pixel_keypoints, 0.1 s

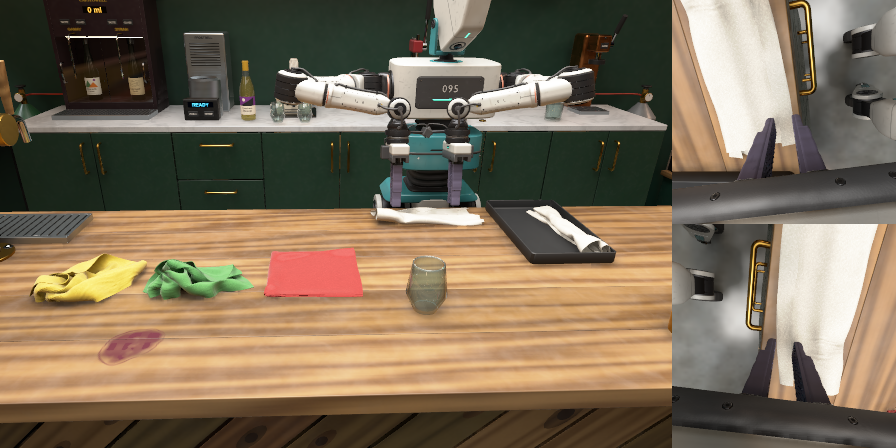R 170 -65 1414, 0 97 25, 4 25 -97, 24. L 341 -70 1430, 0 97 24, -4 -24 97, 24. Base. Camera 1463, 1 -91 -40

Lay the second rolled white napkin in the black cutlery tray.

R560395497557456500560461494 L619394495614454499619459493 B500500500
